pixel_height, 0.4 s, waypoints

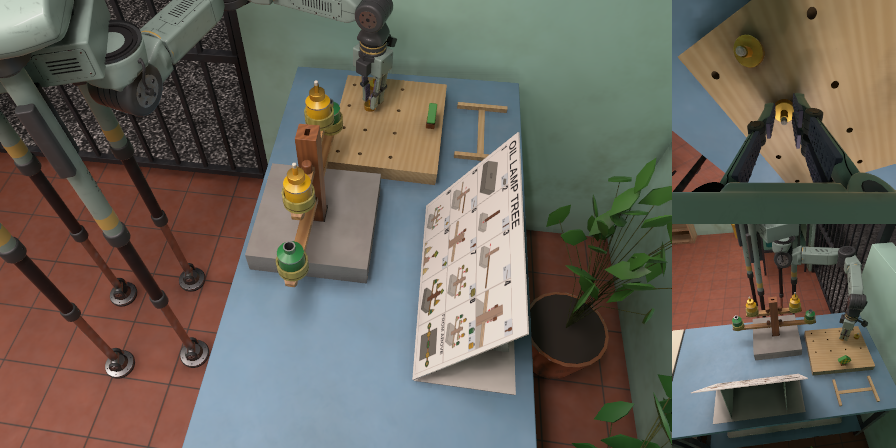R 58 960 1078, 0 100 0, 78 0 -63, 22. Base. Camera 1033, -3 82 58, 100 4 0

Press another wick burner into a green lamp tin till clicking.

R371096073499500499478 B500501500
